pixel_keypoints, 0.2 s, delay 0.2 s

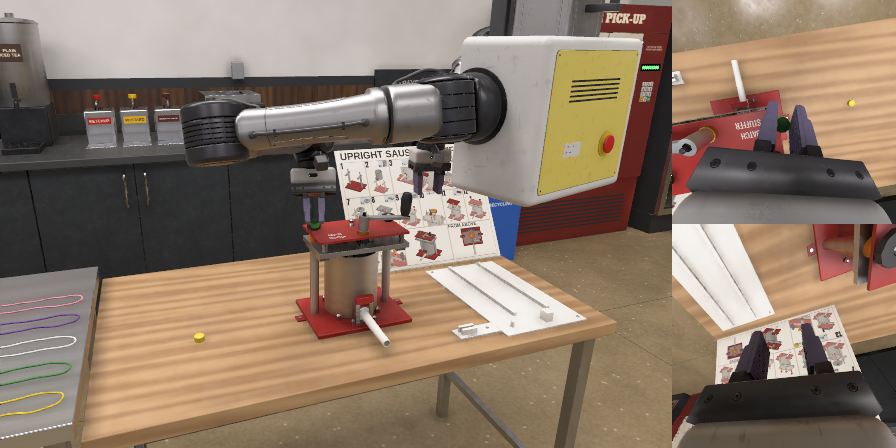R 235 -91 1316, -1 95 33, -98 5 -18, 42. L -45 -14 1096, 4 99 -13, -100 3 -2, 18. Base. Camera 631, 1 -95 -33

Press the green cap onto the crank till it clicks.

R593376500 L502380543510454532522453542 B500500500
